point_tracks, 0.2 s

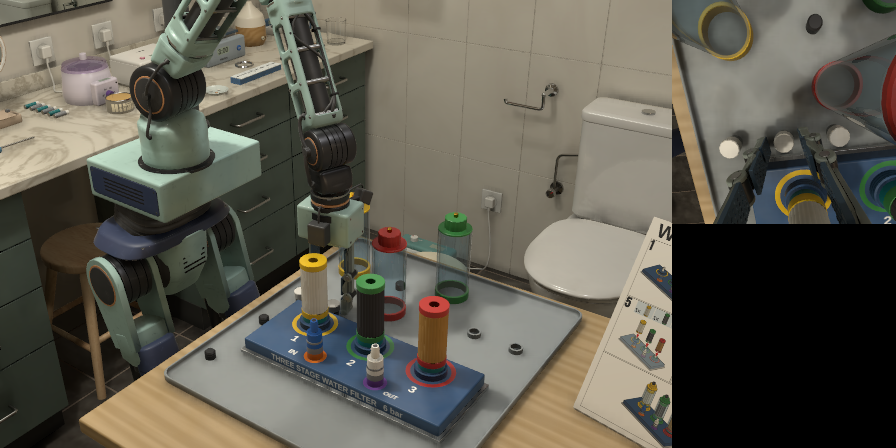R -6 127 1376, 2 88 47, 88 20 -42, 41. Base. Camera 794, -2 -88 -47
0: (330.1, 235.6, 1.320)
1: (316.2, 292.3, 1.389)
2: (347.3, 300.9, 1.364)
base: (0.000, 0.000, 0.000)

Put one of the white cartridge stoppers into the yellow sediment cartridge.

0: (330.1, 236.1, 1.321)
1: (316.2, 292.8, 1.390)
2: (347.3, 301.3, 1.364)
